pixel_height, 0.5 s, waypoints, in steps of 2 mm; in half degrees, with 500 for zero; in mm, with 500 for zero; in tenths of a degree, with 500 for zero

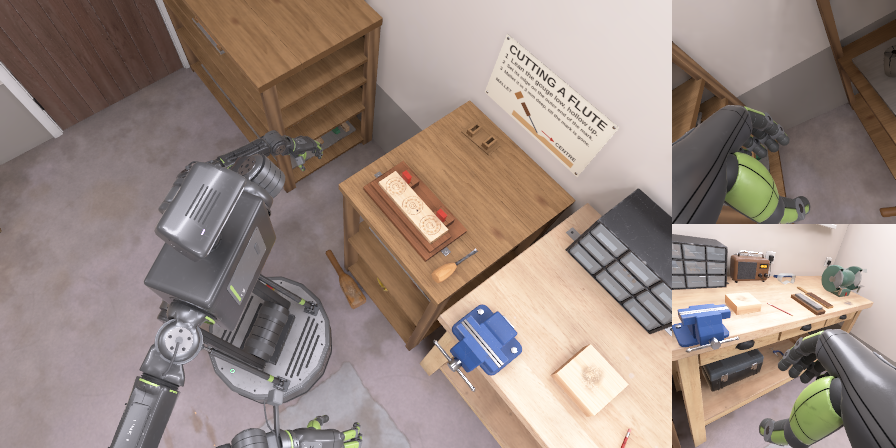R -18 1141 45, 33 87 36, 93 -23 -30, 56, tips 15 11 125, 21 82 125, 4 82 125, -12 82 122, -27 85 109. L -126 1518 949, 10 99 -8, -72 2 -69, 60, tips 15 -9 124, 21 -84 125, 4 -85 125, -13 -85 122, -27 -87 109. Base. Camera 2278, -2 91 42, 100 2 0

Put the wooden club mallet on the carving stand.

R339424568500500500499t500500500i500500500m500500500r500500500l500500500 L313203290499526501500t500500500i500500500m500500500r500500500l500500501 B500500500
